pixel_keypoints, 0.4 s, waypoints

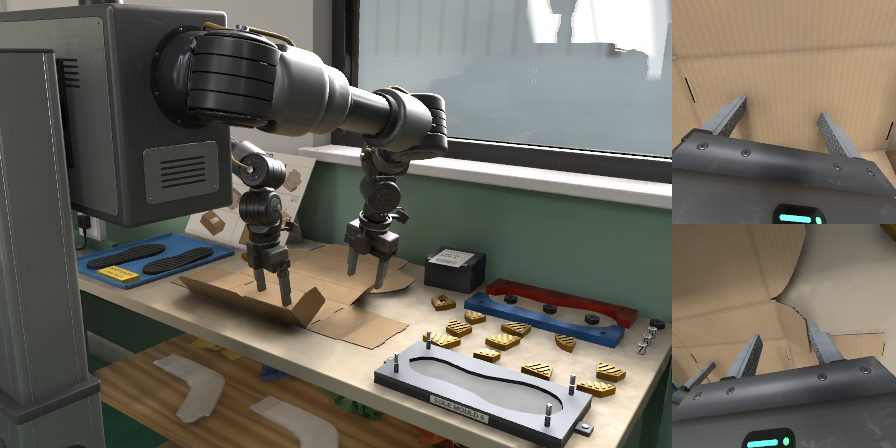R 65 118 1398, -13 89 45, 79 36 -50, 64. L -144 159 1435, 10 93 34, 60 22 -77, 99. Base. Camera 1346, 1 -97 -26

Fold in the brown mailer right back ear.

R524500511502558512528580516 L430534502452618499424593503 B500500500
